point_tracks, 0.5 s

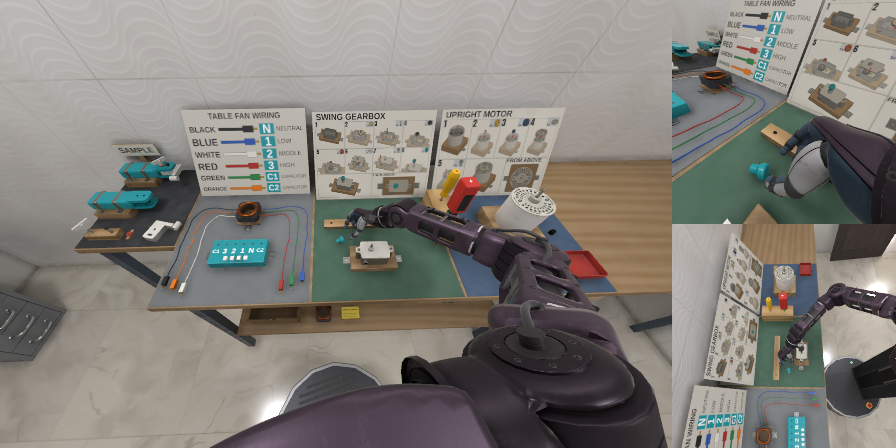R 42 22 719, -51 68 52, -31 -71 63, 19, tips 13 17 105, 13 61 105, 5 36 63, -8 34 55, -18 33 50. Base. Head -17 52. Camera 1450, 0 -61 -79
0: (370.4, 202.3, 0.657)
1: (350.2, 234.4, 0.707)
2: (346.0, 225.5, 0.731)
3: (0.013, 0.017, 0.105)
4: (0.013, 0.061, 0.105)
5: (0.005, 0.036, 0.063)
6: (-0.008, 0.034, 0.055)
7: (-0.018, 0.033, 0.050)
base: (0.000, 0.000, 0.000)
head: (-0.297, 0.909)

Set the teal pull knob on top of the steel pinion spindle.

0: (363.4, 210.3, 0.675)
1: (344.2, 241.0, 0.725)
2: (340.3, 232.1, 0.750)
3: (0.013, 0.017, 0.104)
6: (-0.008, 0.034, 0.056)
